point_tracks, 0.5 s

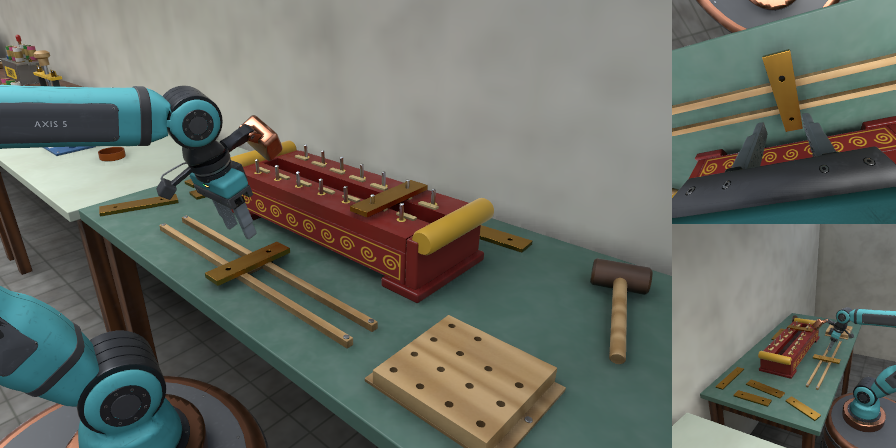R -175 4 959, 24 77 60, -70 -29 66, 50. Camera 1280, -3 -90 -43
0: (213.7, 170.6, 0.888)
1: (249.9, 230.8, 0.936)
2: (227.7, 219.6, 0.982)

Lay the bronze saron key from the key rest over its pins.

0: (215.0, 174.0, 0.891)
1: (251.0, 233.9, 0.939)
2: (228.8, 222.5, 0.985)
